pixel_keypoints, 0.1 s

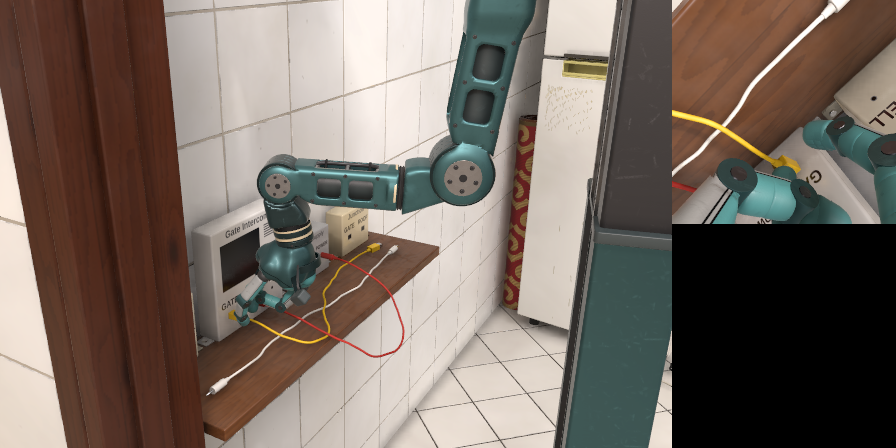R -131 149 1105, -48 78 41, -85 -52 -1, 35, tips 0 30 107, 21 12 152, -21 12 152. Base. Camera 611, -1 -93 -36

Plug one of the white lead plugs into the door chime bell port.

R452552497432649492405628486t500500500i500500500m500500500 B500500500
